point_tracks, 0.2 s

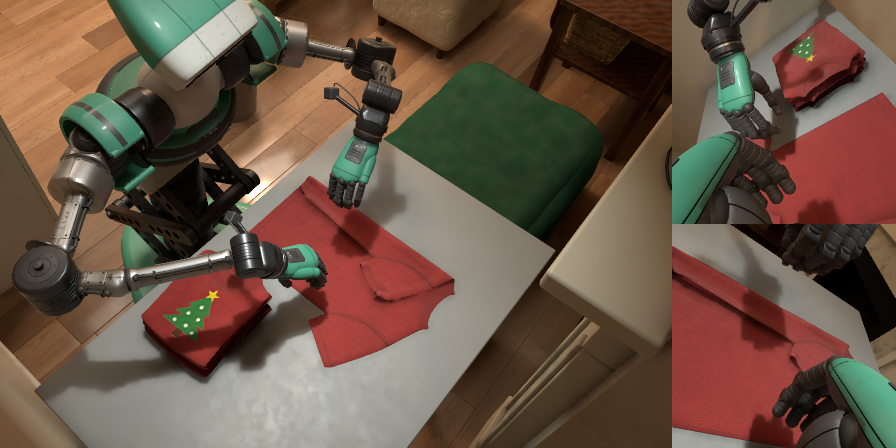R -79 111 1246, -4 56 83, 85 -41 32, 27, tips 15 26 124, 21 68 125, 4 67 125, -12 68 122, -28 70 109. L 15 -69 1286, -5 56 82, 49 -71 51, 25, tips 15 -27 124, 21 -67 126, 4 -67 126, -13 -68 121, -28 -69 109. Base. Camera 1952, 5 -56 -83
0: (295.6, 245.9, 1.147)
1: (286.5, 282.1, 1.238)
2: (306.4, 272.1, 1.253)
3: (0.015, 0.026, 0.124)
4: (0.021, 0.068, 0.125)
5: (0.004, 0.067, 0.125)
6: (-0.012, 0.068, 0.122)
7: (-0.028, 0.070, 0.109)
10: (345.8, 153.1, 1.187)
11: (347.3, 183.3, 1.297)
12: (337.0, 197.9, 1.274)
13: (0.015, -0.027, 0.124)
14: (0.021, -0.067, 0.126)
15: (0.004, -0.067, 0.126)
16: (-0.013, -0.068, 0.121)
17: (-0.028, -0.069, 0.109)
base: (0.000, 0.000, 0.000)

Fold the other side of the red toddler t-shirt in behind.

0: (300.2, 252.6, 1.140)
1: (292.0, 289.6, 1.230)
2: (311.4, 278.7, 1.246)
7: (-0.028, 0.069, 0.109)
10: (329.5, 157.7, 1.186)
11: (332.4, 187.6, 1.296)
12: (321.3, 202.0, 1.273)
14: (0.021, -0.067, 0.125)
17: (-0.027, -0.069, 0.109)
